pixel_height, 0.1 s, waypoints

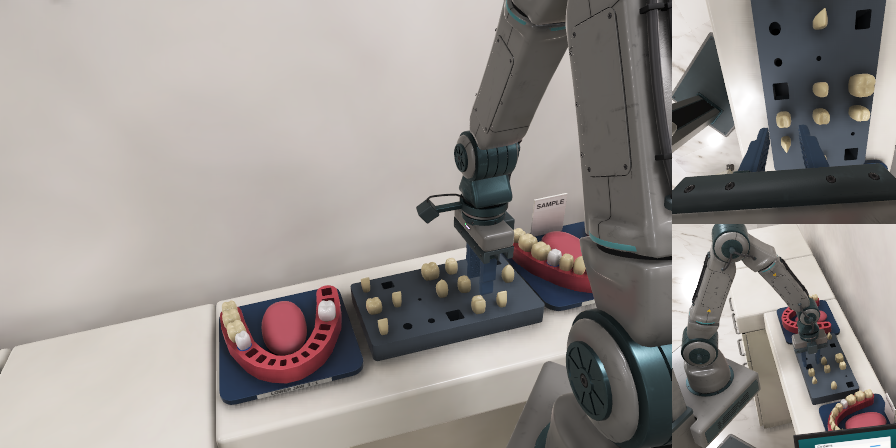R 178 523 648, 0 100 0, -20 0 98, 35. Base. Camera 627, -6 52 85, 99 11 0

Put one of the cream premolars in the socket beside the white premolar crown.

R478286086500500500500 B500500500
